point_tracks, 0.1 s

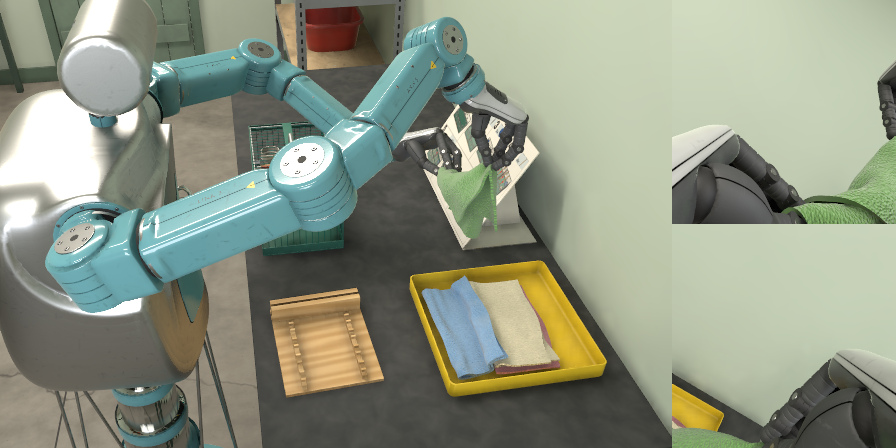R 252 -104 1069, 4 80 60, 100 0 -7, 0, tips 14 37 124, 21 49 125, 5 48 126. L 210 -97 1251, 44 73 -53, -80 58 13, 0, tips 15 -37 125, 22 -50 126, 4 -50 125. Base. Camera 1855, -1 -80 -60
0: (502.4, 88.0, 0.997)
1: (487.6, 157.5, 1.070)
2: (500.4, 157.5, 1.068)
3: (0.014, 0.037, 0.124)
4: (0.021, 0.049, 0.125)
5: (0.005, 0.048, 0.126)
10: (415.6, 128.6, 1.315)
11: (443.8, 174.0, 1.253)
12: (452.7, 167.7, 1.250)
13: (0.015, -0.037, 0.125)
14: (0.022, -0.050, 0.126)
15: (0.004, -0.050, 0.125)
base: (0.000, 0.000, 0.000)

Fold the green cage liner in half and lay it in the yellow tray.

0: (503.6, 92.2, 0.997)
1: (488.6, 161.4, 1.070)
2: (501.4, 161.2, 1.069)
3: (0.020, 0.072, 0.106)
4: (0.019, 0.026, 0.113)
5: (0.005, 0.037, 0.119)
10: (420.0, 117.6, 1.300)
11: (445.1, 168.8, 1.252)
12: (454.4, 163.0, 1.248)
13: (0.020, -0.075, 0.106)
14: (0.017, -0.025, 0.113)
15: (0.005, -0.038, 0.118)
